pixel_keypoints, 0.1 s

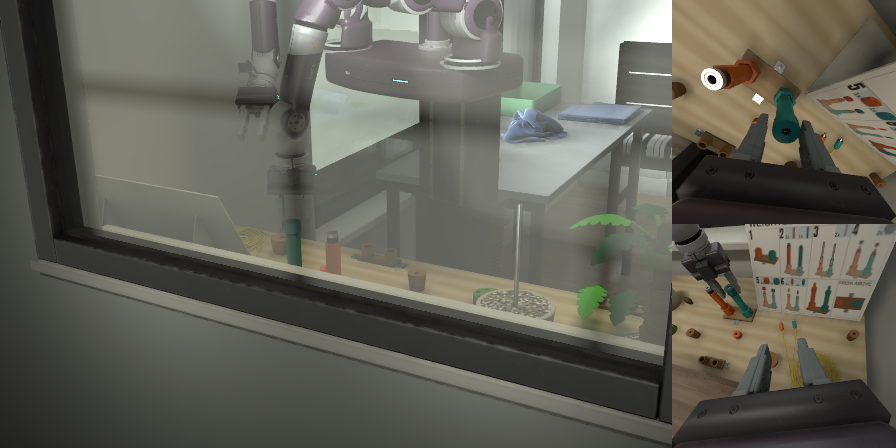R -198 -210 2045, -12 88 -45, -98 -3 20, 38. L -86 2 1794, 2 94 35, -100 -1 10, 44. Base. Camera 766, -3 -94 -34

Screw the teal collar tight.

R423303500427366500403365500 L455416500442504492472496508 B500500500
